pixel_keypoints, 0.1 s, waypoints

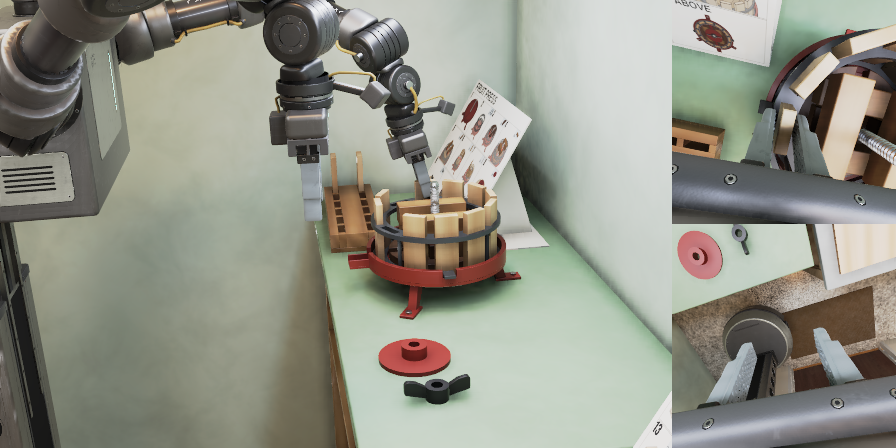R -28 -28 1105, 6 94 34, 0 34 -94, 60. L 171 -68 1704, 31 89 34, 8 33 -94, 19. Base. Camera 676, -6 -94 -34

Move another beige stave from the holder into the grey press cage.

R470322500477450500476481500 L571348497590441497586432498 B500500500
